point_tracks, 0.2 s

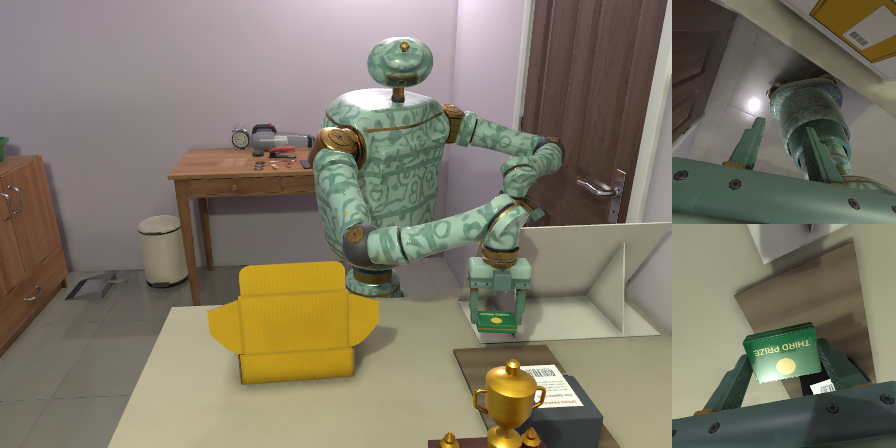R 320 187 1080, 3 95 32, 99 1 -12, 74. L 447 56 1469, -8 88 47, -94 9 -34, 44. Base. Camera 1490, -2 -93 -37
0: (498.6, 260.7, 1.042)
1: (470.6, 315.6, 1.086)
2: (519.1, 316.8, 1.075)
10: (509.4, 204.0, 1.413)
11: (489.4, 244.8, 1.458)
12: (508.9, 242.3, 1.480)
base: (0.000, 0.000, 0.000)

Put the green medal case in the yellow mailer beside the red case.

0: (472.9, 254.0, 1.076)
1: (446.8, 305.2, 1.127)
2: (491.3, 310.0, 1.105)
10: (509.4, 203.9, 1.413)
11: (489.5, 244.7, 1.459)
12: (508.9, 242.2, 1.480)
